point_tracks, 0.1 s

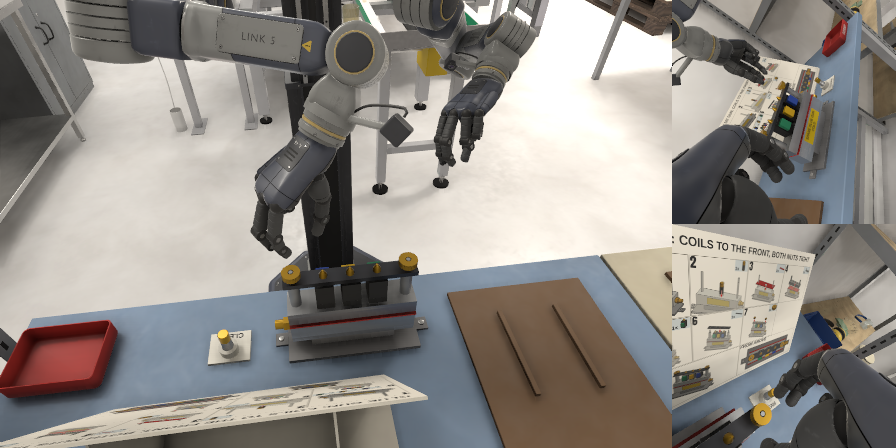R -49 17 555, 4 73 68, -81 42 -40, 39, tips 15 20 124, 24 74 126, 6 74 125, -10 40 66, -22 39 59. L 221 -124 757, 0 95 31, 76 -20 62, 39, tips 15 -20 124, 24 -74 126, 6 -74 125, -10 -40 66, -22 -39 59. Base. Camera 1483, -4 -72 -69
0: (287.8, 161.6, 0.473)
1: (317.1, 226.1, 0.567)
2: (279.6, 245.3, 0.544)
3: (0.015, 0.020, 0.124)
4: (0.024, 0.074, 0.126)
5: (0.006, 0.074, 0.125)
6: (-0.010, 0.040, 0.066)
7: (-0.022, 0.039, 0.059)
10: (461.7, 86.5, 0.719)
11: (464.7, 153.7, 0.775)
12: (446.0, 157.1, 0.738)
13: (0.015, -0.020, 0.124)
14: (0.024, -0.074, 0.126)
15: (0.006, -0.074, 0.125)
16: (-0.010, -0.040, 0.066)
17: (-0.022, -0.039, 0.059)
base: (0.000, 0.000, 0.000)

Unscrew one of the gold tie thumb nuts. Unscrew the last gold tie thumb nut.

0: (280.0, 171.5, 0.477)
1: (311.2, 234.9, 0.570)
2: (271.8, 251.9, 0.550)
3: (0.015, 0.019, 0.125)
7: (-0.021, 0.039, 0.060)
10: (465.6, 91.9, 0.704)
11: (465.2, 161.8, 0.754)
12: (449.5, 163.2, 0.712)
13: (0.015, -0.019, 0.124)
17: (-0.021, -0.039, 0.060)
